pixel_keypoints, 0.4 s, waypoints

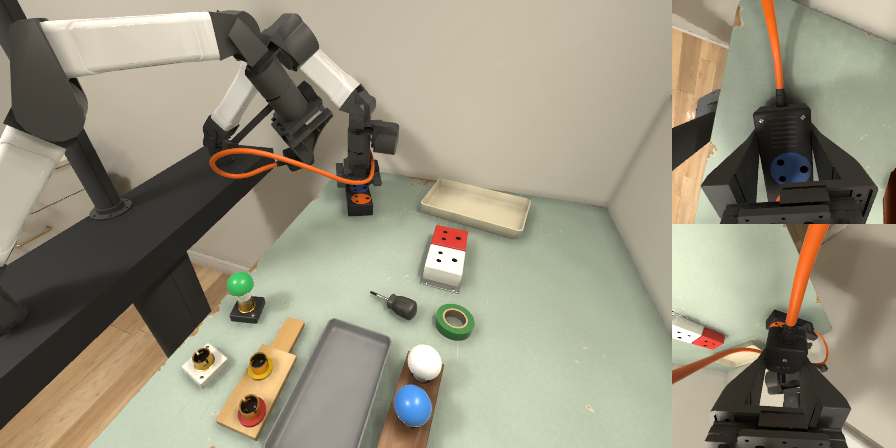R -73 -144 645, 42 41 81, -50 -64 59, 43. L 59 -122 912, 2 71 70, 100 -4 1, 66. Camera 466, -3 -81 -59

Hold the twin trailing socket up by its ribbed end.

R430336500470405505459387495 L521391464533445466506447467
